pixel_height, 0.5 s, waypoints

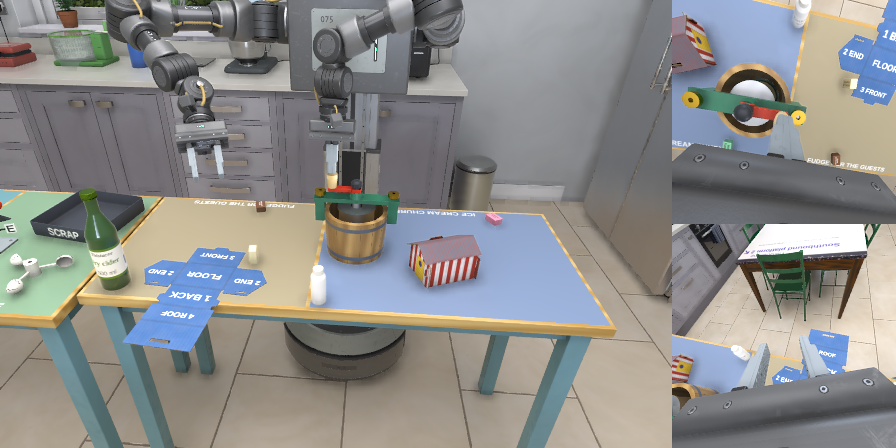R -274 401 866, 25 57 -78, -95 0 -31, 42. L -8 456 1020, -2 99 -16, -99 0 13, 0. Base. Camera 702, 0 52 85, 100 -1 0

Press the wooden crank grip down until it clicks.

R207173300500500500500 L331167247501500500501 B500500500
